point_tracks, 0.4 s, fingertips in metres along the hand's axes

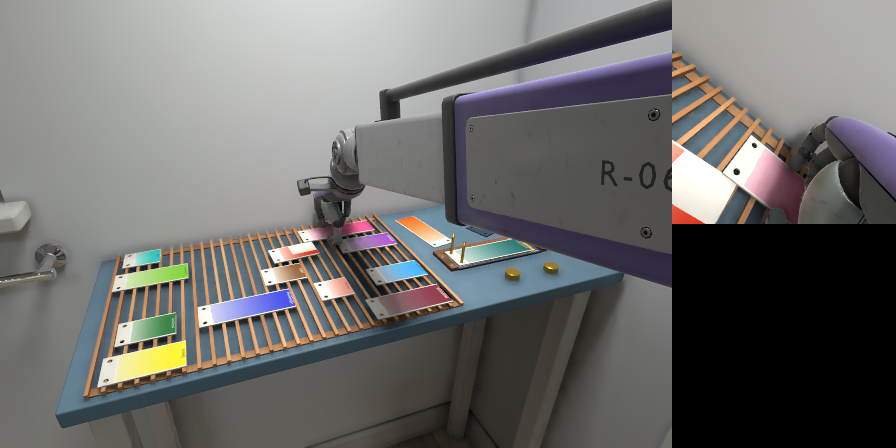R -16 23 817, 1 89 45, -34 -42 84, 19, tips 17 21 105, 17 76 105, 7 35 82, -9 30 75, -18 31 67. Base. Camera 396, -1 -89 -45
0: (326.1, 177.3, 0.763)
1: (330.4, 239.1, 0.800)
2: (324.0, 230.2, 0.833)
3 thumb: (0.017, 0.021, 0.105)
4 index: (0.017, 0.076, 0.105)
5 middle: (0.007, 0.035, 0.082)
6 ring: (-0.009, 0.030, 0.075)
7 little: (-0.018, 0.031, 0.067)
base: (0.000, 0.000, 0.000)

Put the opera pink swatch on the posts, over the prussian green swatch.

0: (329.2, 161.6, 0.747)
1: (333.2, 225.1, 0.786)
2: (327.0, 217.2, 0.817)
3 thumb: (0.017, 0.023, 0.104)
4 index: (0.017, 0.074, 0.105)
5 middle: (0.007, 0.035, 0.083)
6 ring: (-0.009, 0.030, 0.073)
7 little: (-0.017, 0.031, 0.067)
base: (0.000, 0.000, 0.001)
